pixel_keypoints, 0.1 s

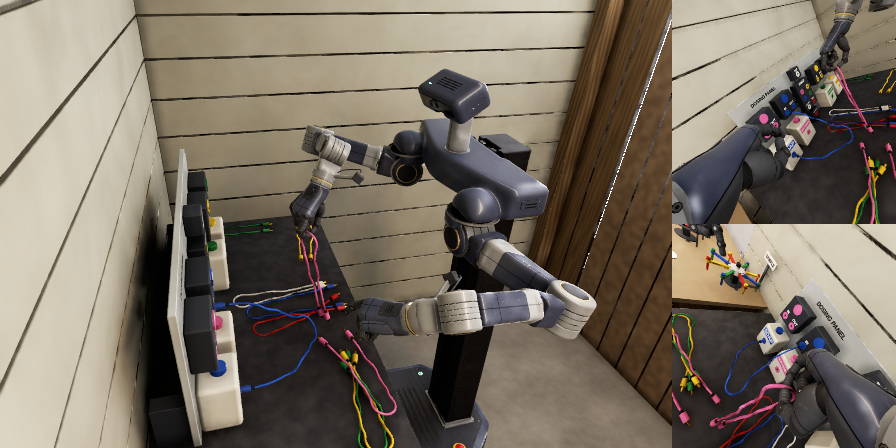R -68 33 1272, -3 86 51, -63 38 -68, 0, tips 18 44 106, 19 61 107, 6 45 63, -10 43 56, -22 42 51. L 68 223 965, -23 67 71, 87 47 -16, 0, tips 32 -78 94, 29 -110 121, 5 -40 64, -10 -38 58, -22 -38 54. Base. Camera 1014, 2 -86 -51

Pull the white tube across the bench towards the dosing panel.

R474457503476513503471518503t502510493i501491496m500500501r500500500l501499500 L548610503535662503526654503t500500500i500500500r500500501l500500500 B500499500
